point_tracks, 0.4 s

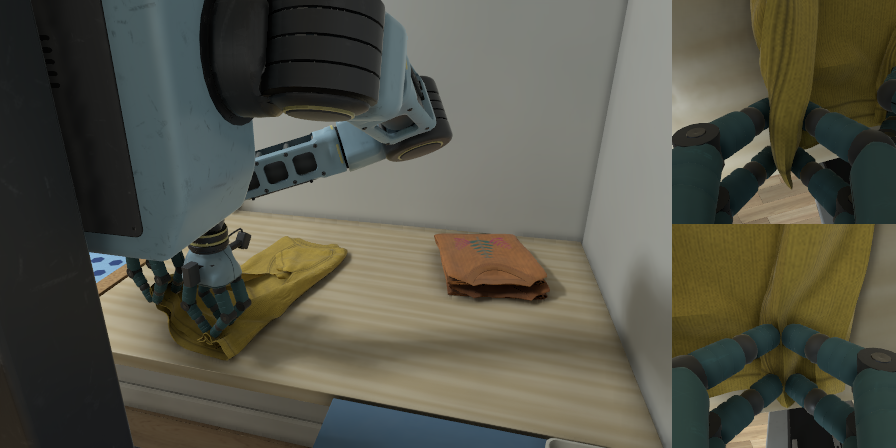R -185 157 771, 2 93 37, 89 15 -43, 0, tips 18 -10 128, 19 6 128, -19 8 129, -19 -8 129. L -285 107 801, 10 93 34, 84 10 -53, 0, tips 19 8 132, 19 -8 132, -19 -8 133, -19 8 133. Base. Camera 465, -2 -93 -38
0: (209.1, 253.5, 0.727)
1: (212.8, 320.6, 0.776)
2: (222.8, 323.7, 0.767)
3: (0.018, -0.010, 0.128)
4: (0.019, 0.006, 0.128)
5: (-0.019, 0.008, 0.129)
6: (-0.019, -0.008, 0.129)
10: (144.3, 219.4, 0.760)
11: (165.6, 288.9, 0.796)
12: (157.6, 286.8, 0.806)
13: (0.019, 0.008, 0.132)
14: (0.019, -0.008, 0.132)
15: (-0.019, -0.008, 0.133)
16: (-0.019, 0.008, 0.133)
base: (0.000, 0.000, 0.000)

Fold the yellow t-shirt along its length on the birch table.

0: (209.1, 256.3, 0.728)
1: (212.5, 322.8, 0.778)
2: (222.4, 326.0, 0.769)
3: (0.019, 0.014, 0.114)
4: (0.019, -0.027, 0.101)
5: (-0.019, -0.027, 0.101)
6: (-0.019, 0.027, 0.101)
10: (142.9, 219.7, 0.761)
11: (165.1, 289.0, 0.796)
12: (157.3, 287.0, 0.807)
13: (0.019, -0.024, 0.110)
14: (0.019, 0.037, 0.094)
15: (-0.019, 0.036, 0.095)
16: (-0.019, -0.035, 0.095)
